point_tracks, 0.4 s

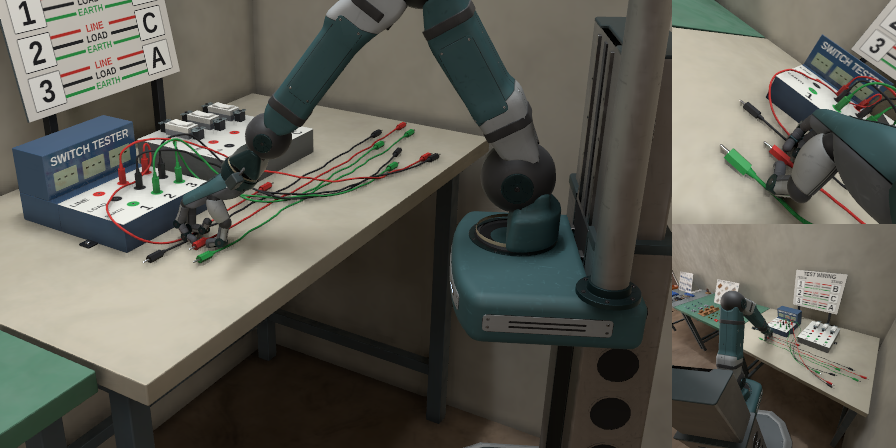R -231 40 1492, -7 97 25, -89 -17 42, 10, tips 18 29 106, 18 63 108, 6 44 74. Base. Camera 667, -1 -90 -43
0: (202.8, 178.3, 1.462)
1: (207.9, 248.0, 1.486)
2: (193.7, 244.9, 1.498)
3: (0.018, 0.029, 0.106)
4: (0.018, 0.063, 0.108)
5: (0.006, 0.044, 0.074)
base: (0.000, 0.000, 0.000)

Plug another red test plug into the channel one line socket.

0: (203.3, 180.4, 1.463)
1: (206.8, 249.5, 1.489)
2: (196.6, 247.3, 1.498)
3: (0.018, 0.034, 0.106)
4: (0.019, 0.057, 0.108)
